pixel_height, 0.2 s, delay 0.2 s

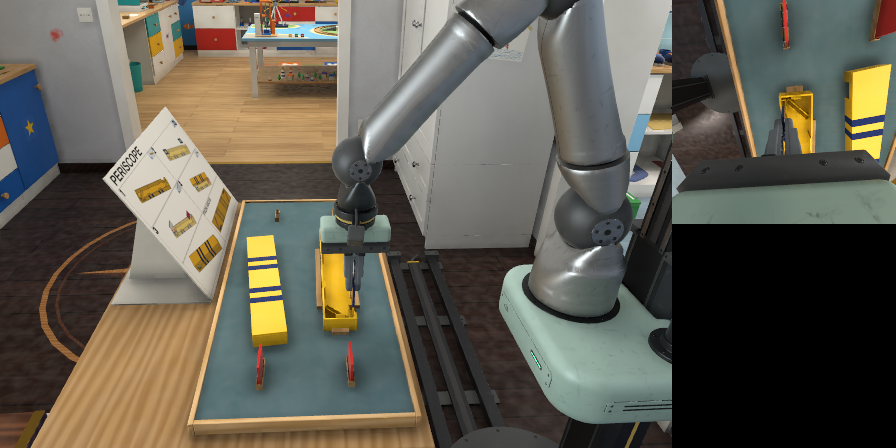R 35 510 707, 0 100 0, -100 0 -6, 3. Camera 609, 1 49 87, 100 -1 0

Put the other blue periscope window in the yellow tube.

R352286089500500500497
